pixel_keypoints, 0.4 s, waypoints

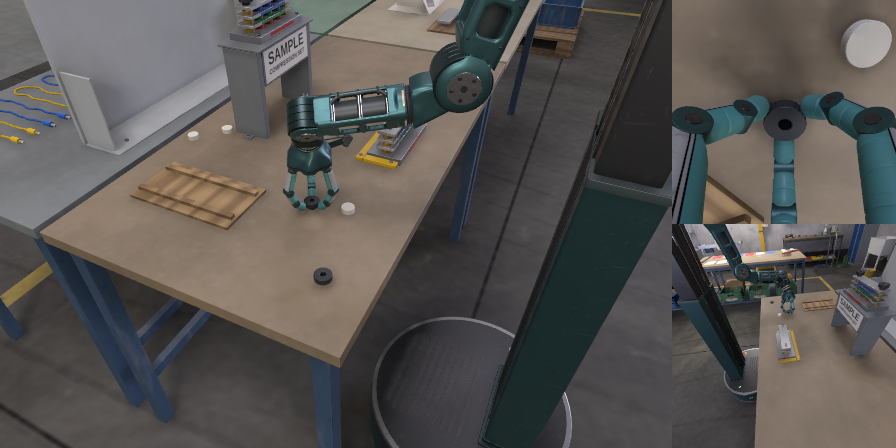R -52 -52 1022, 1 76 65, 4 65 -76, 30, tips 0 -22 153, 21 12 153, -21 12 153. Base. Camera 1442, -2 -76 -65

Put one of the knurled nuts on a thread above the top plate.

R476368487479435482479448495t500511495i486492493m514492493 B500500500
